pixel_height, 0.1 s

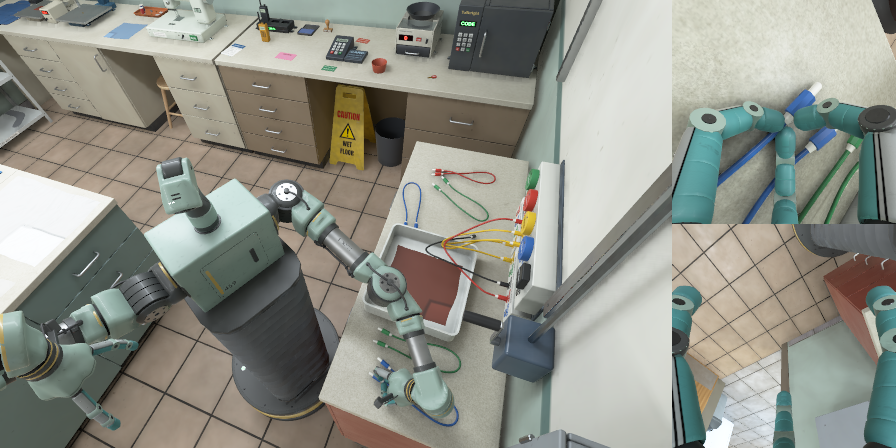R -507 691 168, 0 100 0, 99 0 11, 142, tips 0 -82 147, 71 41 147, -71 41 147. L 50 1125 266, -46 82 34, -65 -57 50, 9, tips 0 18 132, 8 -4 134, -9 -4 134. Base. Camera 1132, -6 79 61, 100 8 0

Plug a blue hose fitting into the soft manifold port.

R101384440500500500500 L382380011500500500491t500497499i495502496m504501497 B500500500
